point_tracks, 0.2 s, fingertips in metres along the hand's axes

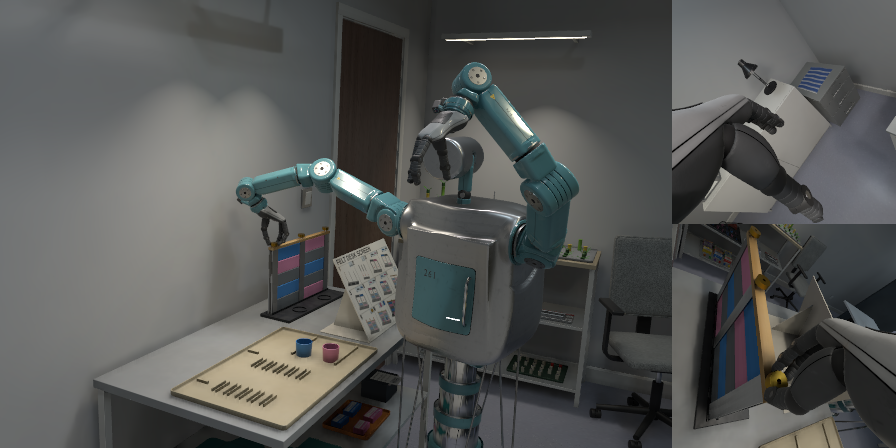R -224 63 2149, -3 98 18, 92 -4 38, 19, tips 15 28 124, 22 62 126, 4 63 125. L 197 -99 1241, -3 98 19, 70 -11 70, 96, tips 15 12 123, 21 -106 124, 4 -106 125. Base. Camera 750, 4 -98 -18
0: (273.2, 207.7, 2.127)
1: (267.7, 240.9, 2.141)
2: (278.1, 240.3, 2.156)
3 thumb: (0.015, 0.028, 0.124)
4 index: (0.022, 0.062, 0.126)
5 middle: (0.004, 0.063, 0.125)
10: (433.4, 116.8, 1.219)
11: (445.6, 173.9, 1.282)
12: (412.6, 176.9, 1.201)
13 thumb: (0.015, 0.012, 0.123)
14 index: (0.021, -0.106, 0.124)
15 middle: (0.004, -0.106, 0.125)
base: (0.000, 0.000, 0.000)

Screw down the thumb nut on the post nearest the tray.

0: (273.2, 207.6, 2.126)
1: (269.4, 240.7, 2.143)
2: (276.1, 240.3, 2.153)
3 thumb: (0.015, 0.030, 0.124)
4 index: (0.021, 0.060, 0.125)
10: (433.5, 116.9, 1.218)
11: (445.7, 174.0, 1.282)
12: (412.7, 177.0, 1.200)
